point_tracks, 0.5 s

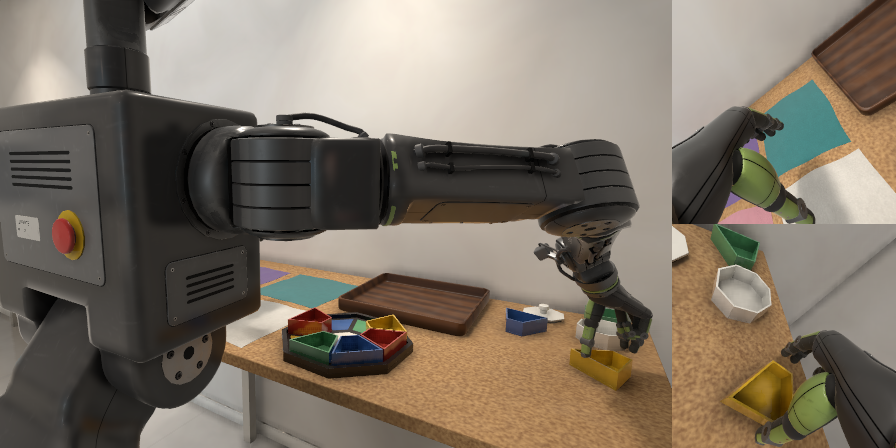R 508 230 746, -1 99 14, 96 -3 29, 90, tips 15 -5 124, 24 99 126, 6 99 125, -10 40 66, -21 39 59. L -157 24 1040, -1 99 14, -50 12 -86, 96, tips 15 12 123, 21 -106 124, 4 -106 125, -13 -107 122, -28 -104 102. Base. Camera 386, 1 -99 -14
0: (614.3, 283.9, 0.730)
1: (584.5, 349.7, 0.730)
2: (629.0, 342.8, 0.762)
3: (0.015, -0.005, 0.124)
4: (0.024, 0.099, 0.126)
5: (0.006, 0.099, 0.125)
6: (-0.010, 0.040, 0.066)
7: (-0.021, 0.039, 0.059)
10: (274.1, 186.2, 1.023)
11: (259.9, 235.7, 0.991)
12: (288.1, 229.4, 1.090)
13: (0.015, 0.012, 0.123)
14: (0.021, -0.106, 0.124)
15: (0.004, -0.106, 0.125)
16: (-0.013, -0.107, 0.122)
17: (-0.028, -0.104, 0.102)
base: (0.000, 0.000, 0.000)

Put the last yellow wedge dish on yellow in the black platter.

0: (612.9, 297.7, 0.733)
1: (583.3, 363.0, 0.735)
2: (627.9, 355.6, 0.765)
3: (0.015, -0.006, 0.124)
5: (0.006, 0.098, 0.125)
6: (-0.010, 0.040, 0.065)
10: (274.1, 186.2, 1.023)
11: (260.0, 235.6, 0.991)
12: (288.1, 229.4, 1.090)
